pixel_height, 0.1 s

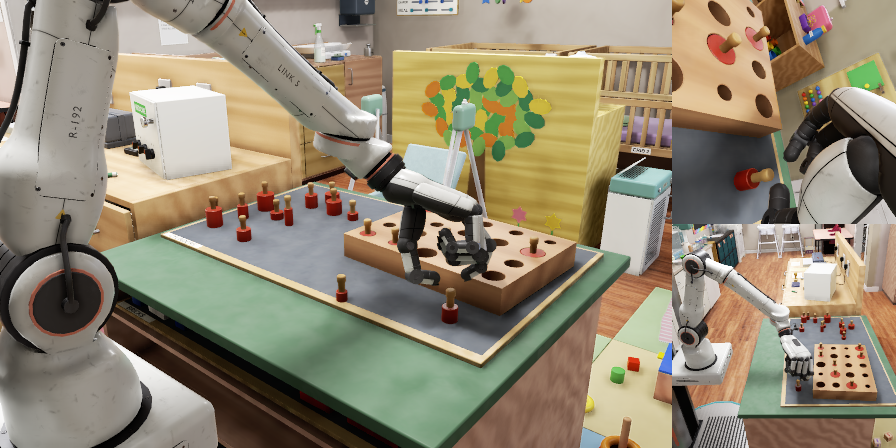R 170 417 827, 12 94 -33, 99 -9 11, 17, tips 24 40 154, 24 94 157, 9 62 105, -14 57 94, -30 56 85. Base. Camera 494, -1 35 94, 100 3 0

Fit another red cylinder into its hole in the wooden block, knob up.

R451286072500500500496t500504500i500495500m500500500r500500499l500500500 B500500500
